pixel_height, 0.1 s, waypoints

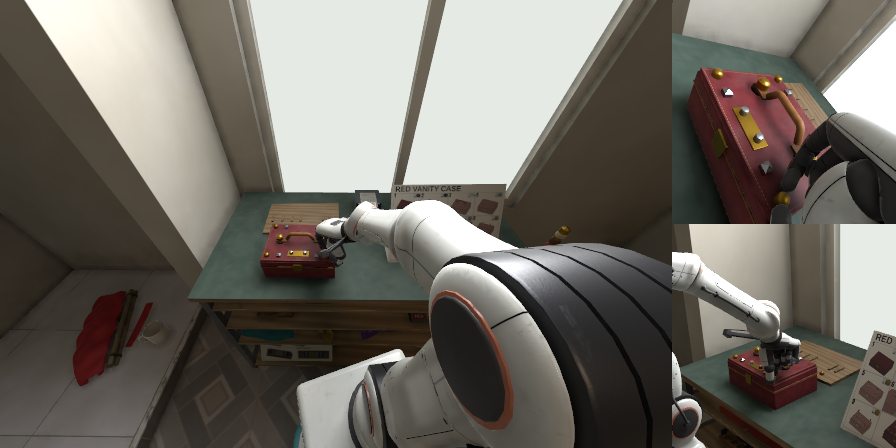R -23 608 498, -2 100 3, -55 -4 83, 8, tips 24 45 154, 26 85 156, 9 64 90, -14 61 80, -31 59 73. Base. Camera 709, 0 67 74, 100 0 0

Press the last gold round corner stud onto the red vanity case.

R328255100499500499501t500500500i499502500m500498510r500498506l500499505 B500500500
